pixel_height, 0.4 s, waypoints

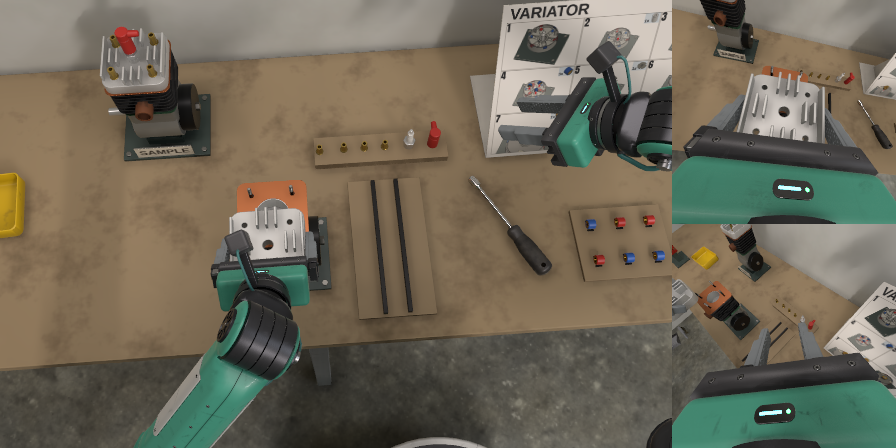R 243 751 448, -63 64 44, 57 0 82, 42. L -101 836 297, -5 64 77, 100 -1 7, 106. Base. Camera 1113, -1 93 37, 100 1 0

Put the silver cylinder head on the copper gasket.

R518118362500500500500 L267246270500500500490 B500500500
